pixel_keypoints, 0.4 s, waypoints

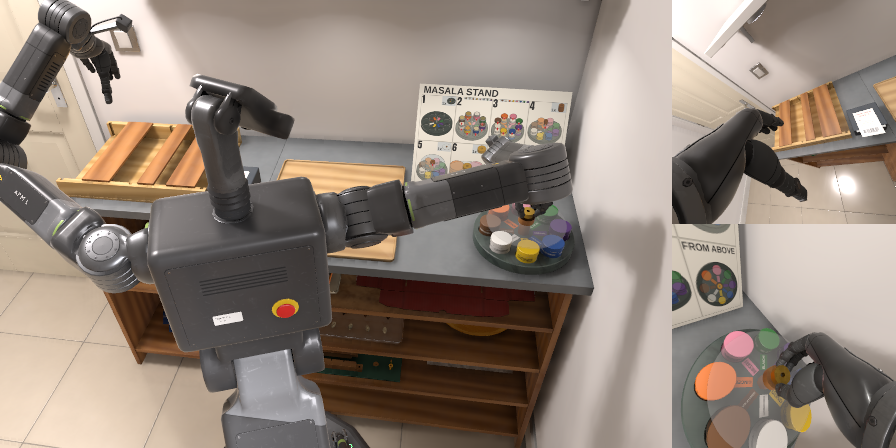R 490 -33 1441, 5 75 66, 99 -13 8, 20, tips 9 29 124, 23 64 125, 5 65 125, -10 43 56, -22 42 51. L -510 -313 1282, 5 75 66, 18 65 -74, 96, tips 15 12 123, 21 -106 124, 4 -106 125, -13 -107 122, -28 -104 102. Base. Camera 1053, -5 -75 -66

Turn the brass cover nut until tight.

R698423500685480501695480498t514540480i498482493m500482492r500500500l501499501 L259217500 B500500500
